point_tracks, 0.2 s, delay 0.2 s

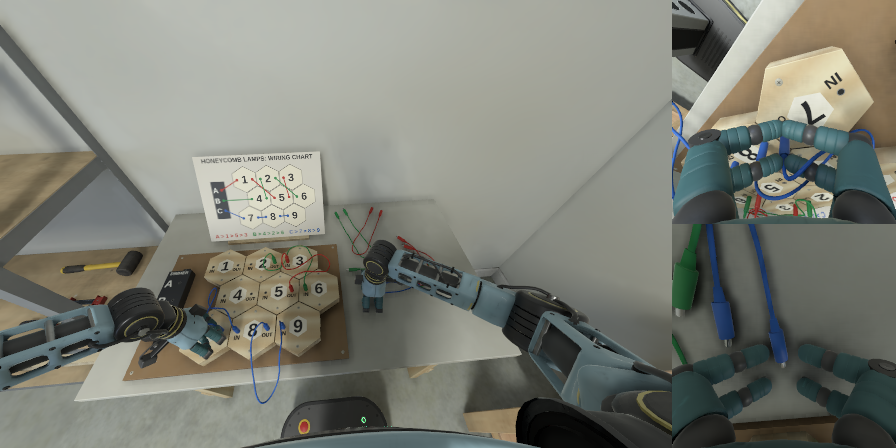R 105 230 709, -2 67 74, -3 74 -67, 24, tips 18 -20 109, 19 20 109, -19 20 109, -19 -20 109. L -310 279 567, 17 56 81, -77 -44 46, 0, tips 19 4 110, 19 -7 110, -19 -8 108, -19 8 108. Base. Head -5 48. Camera 673, 0 -67 -74
0: (373.5, 277.0, 0.620)
1: (367.6, 289.0, 0.723)
2: (368.6, 302.4, 0.694)
3: (0.018, -0.020, 0.109)
4: (0.019, 0.020, 0.109)
5: (-0.019, 0.020, 0.109)
6: (-0.019, -0.020, 0.109)
10: (177.7, 324.1, 0.470)
11: (210.5, 330.7, 0.572)
12: (214.6, 336.0, 0.563)
13: (0.019, 0.004, 0.110)
14: (0.019, -0.007, 0.110)
15: (-0.019, -0.008, 0.108)
16: (-0.019, 0.008, 0.108)
base: (0.000, 0.000, 0.000)
head: (-0.087, 0.837)

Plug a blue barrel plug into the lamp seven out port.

0: (373.6, 277.2, 0.622)
1: (367.5, 288.5, 0.728)
2: (368.5, 303.3, 0.695)
3: (0.019, -0.022, 0.111)
4: (0.019, 0.021, 0.110)
6: (-0.019, -0.020, 0.108)
10: (181.3, 326.0, 0.481)
11: (212.8, 332.7, 0.582)
12: (216.8, 337.9, 0.573)
13: (0.019, -0.002, 0.105)
14: (0.019, 0.002, 0.103)
15: (-0.019, -0.002, 0.104)
16: (-0.019, 0.003, 0.104)
